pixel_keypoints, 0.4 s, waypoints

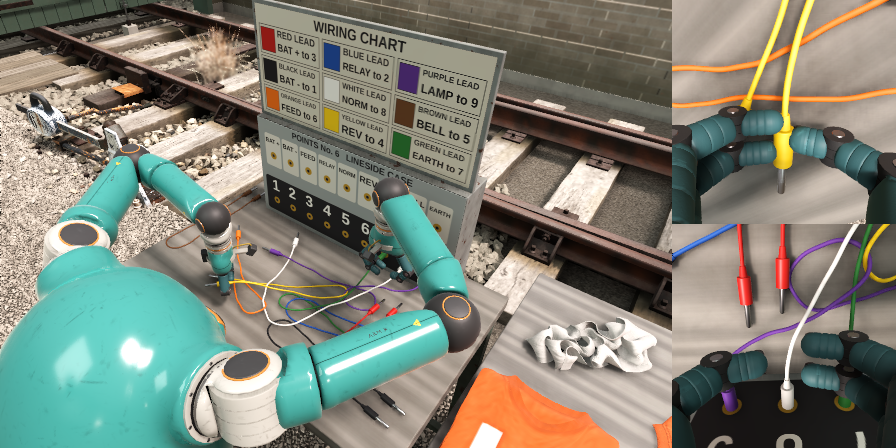R 118 118 1091, 3 75 66, -79 -38 48, 21, tips 0 -20 129, 12 19 131, -12 19 131. L -271 150 1158, -5 69 72, 18 72 -67, 5, tips 0 12 129, 12 -9 130, -12 -11 130. Base. Camera 1705, 1 -79 -62

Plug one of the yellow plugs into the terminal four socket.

R531532432535598434523587432t500500500i500500500m500500499 L393520492398574492394567485t500476480i500520486m500521486 B500500500
